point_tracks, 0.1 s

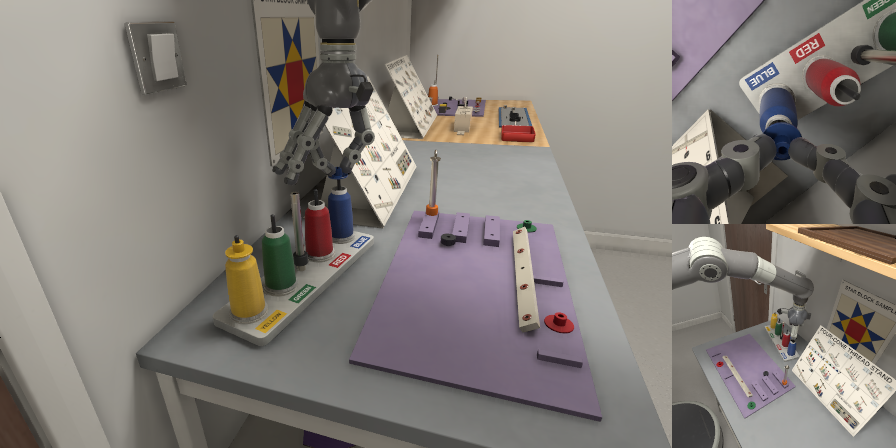R 2 -112 755, -1 91 42, -91 17 -38, 9, tips 0 -19 175, 30 99 175, 0 14 177, -30 101 174. Base. Camera 404, -4 -90 -44
0: (336.6, 94.8, 0.705)
1: (343.2, 161.6, 0.760)
2: (328.8, 163.4, 0.749)
3: (0.000, -0.019, 0.175)
4: (0.030, 0.099, 0.175)
5: (0.000, 0.014, 0.177)
6: (-0.030, 0.101, 0.174)
base: (0.000, 0.000, 0.000)

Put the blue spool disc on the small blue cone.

0: (336.6, 96.7, 0.706)
1: (341.0, 163.4, 0.760)
2: (331.2, 164.7, 0.753)
3: (0.000, -0.009, 0.171)
5: (0.000, -0.001, 0.171)
6: (-0.030, 0.108, 0.170)
